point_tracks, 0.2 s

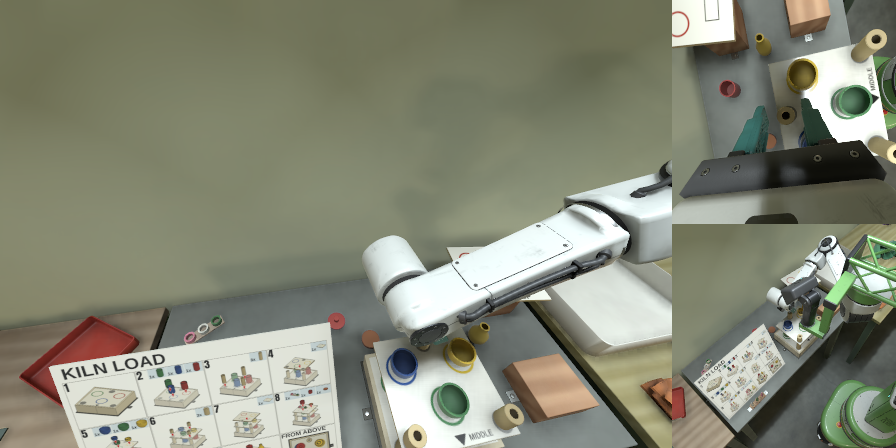R 192 199 493, 49 60 63, 14 66 -74, 45. Base. Camera 1476, 0 -75 -67
0: (413.9, 298.4, 0.418)
1: (425.3, 308.4, 0.517)
2: (439.4, 340.1, 0.469)
base: (0.000, 0.000, 0.000)

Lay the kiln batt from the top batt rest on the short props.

0: (414.2, 298.7, 0.417)
1: (425.4, 308.6, 0.516)
2: (439.5, 340.3, 0.468)
base: (-0.020, 0.001, 0.000)
